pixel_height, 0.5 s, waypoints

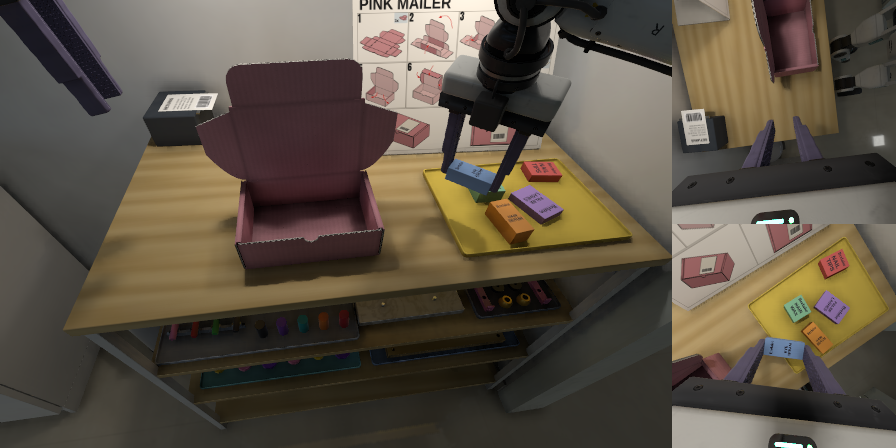R 214 318 394, 12 98 16, 81 -1 -58, 68. L -296 190 388, 18 98 2, 12 0 -99, 34. Head -8 48. Camera 423, 0 74 67, 100 0 0

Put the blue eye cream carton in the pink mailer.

R346169107500442501490 L100094234 E500500
